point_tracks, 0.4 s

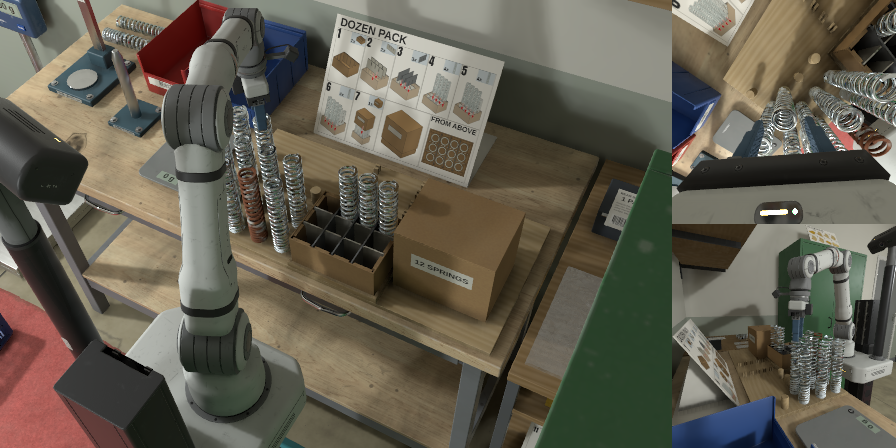R -167 -237 1595, 5 63 77, 28 73 -62, 58. Base. Camera 1300, -5 -64 -77
0: (250.0, 68.7, 1.503)
1: (253.9, 101.5, 1.619)
2: (261.6, 124.8, 1.571)
base: (0.000, 0.000, 0.000)

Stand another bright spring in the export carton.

0: (252.1, 82.3, 1.529)
1: (257.1, 117.4, 1.638)
2: (262.2, 133.0, 1.605)
